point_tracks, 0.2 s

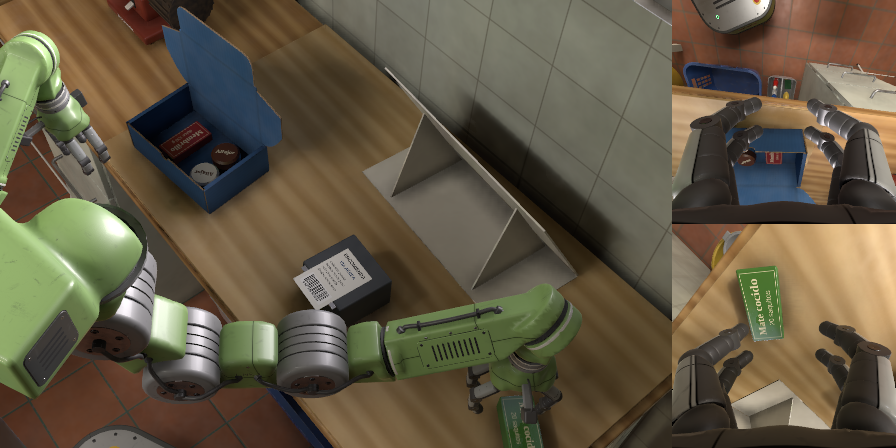R 265 265 1267, -1 56 83, -100 -1 0, 78, tips 18 -47 147, 18 47 146, -18 47 147, -18 -47 146. L -466 -131 1522, 9 52 85, -70 -58 42, 50, tips 19 33 147, 18 -33 147, -18 -34 147, -18 34 146. Base. Camera 1298, 0 -58 -82
0: (522.5, 362.5, 1.168)
1: (539.1, 395.5, 1.267)
2: (475.4, 394.9, 1.267)
3: (0.018, -0.047, 0.147)
4: (0.018, 0.047, 0.146)
5: (-0.018, 0.047, 0.147)
6: (-0.018, -0.047, 0.146)
10: (58.7, 111.0, 1.420)
11: (72.1, 142.0, 1.537)
12: (93.7, 162.4, 1.507)
13: (0.019, 0.033, 0.147)
14: (0.018, -0.033, 0.147)
15: (-0.018, -0.034, 0.147)
16: (-0.018, 0.034, 0.146)
base: (0.000, 0.000, 0.000)

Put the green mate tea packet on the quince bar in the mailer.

0: (545.8, 380.1, 1.152)
1: (561.3, 412.1, 1.252)
2: (497.0, 414.3, 1.249)
3: (0.018, -0.046, 0.147)
4: (0.018, 0.048, 0.146)
10: (58.7, 111.1, 1.420)
11: (72.1, 142.0, 1.537)
12: (93.7, 162.5, 1.507)
15: (-0.018, -0.034, 0.146)
